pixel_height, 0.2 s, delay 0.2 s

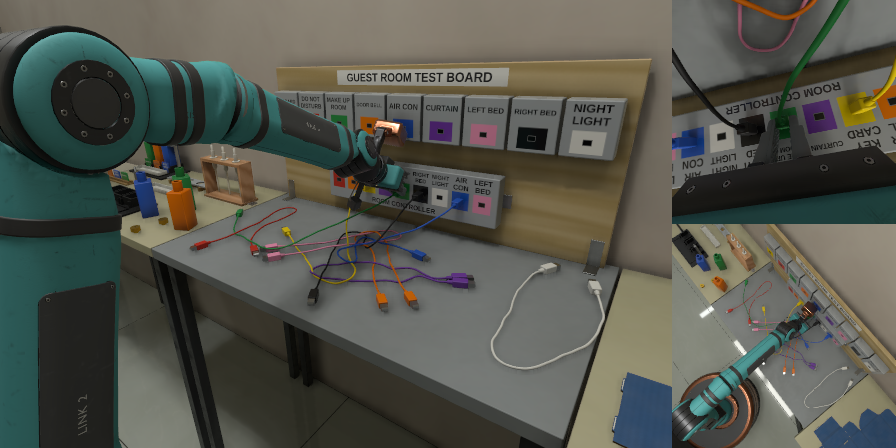R 135 333 974, 50 59 63, -78 0 62, 16. Camera 446, -2 39 92, 100 5 0

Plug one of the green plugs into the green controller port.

R397189113501500499484
